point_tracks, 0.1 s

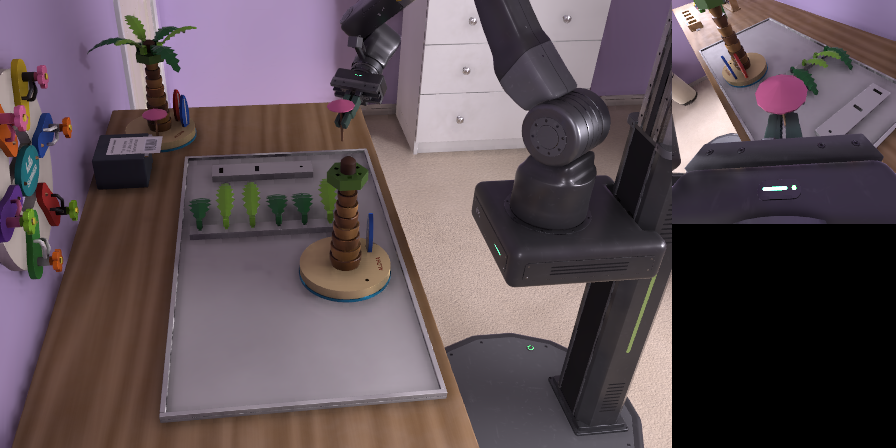R 14 -219 1516, -38 85 -36, -89 -23 39, 4. Base. Camera 838, 2 -82 -57
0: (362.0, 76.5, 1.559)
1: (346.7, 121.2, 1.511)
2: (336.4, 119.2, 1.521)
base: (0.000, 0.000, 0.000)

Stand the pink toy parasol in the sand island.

0: (361.6, 73.2, 1.552)
1: (362.3, 119.0, 1.498)
2: (352.7, 118.8, 1.501)
